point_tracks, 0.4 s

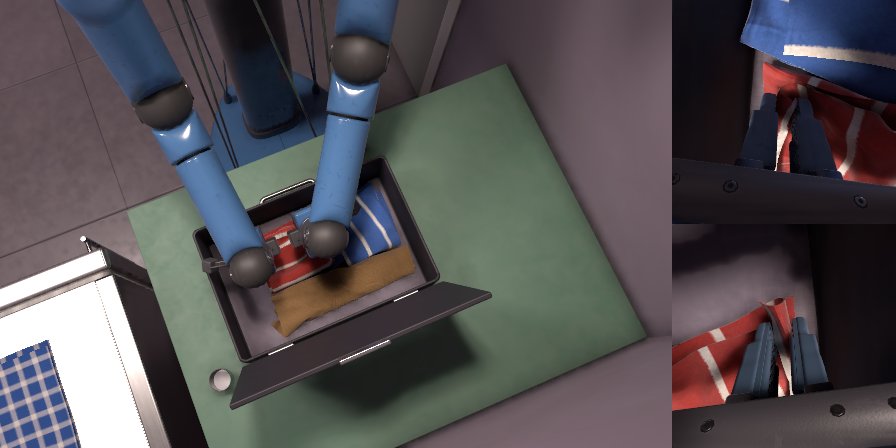R -163 44 1323, -6 -14 99, -36 -92 -16, 16. L -71 6 1332, -24 -8 97, 36 92 16, 16. Base. Camera 1339, 0 -22 -97
0: (254.3, 254.7, 1.205)
1: (261.2, 251.4, 1.326)
2: (254.7, 235.8, 1.321)
10: (313.3, 231.1, 1.216)
11: (304.5, 233.8, 1.335)
12: (298.3, 218.2, 1.329)
base: (0.000, 0.000, 0.000)

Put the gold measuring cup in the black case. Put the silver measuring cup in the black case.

0: (253.3, 252.7, 1.210)
1: (258.8, 245.7, 1.331)
2: (252.3, 230.4, 1.323)
10: (312.2, 228.0, 1.222)
11: (302.2, 227.6, 1.340)
12: (296.1, 212.2, 1.332)
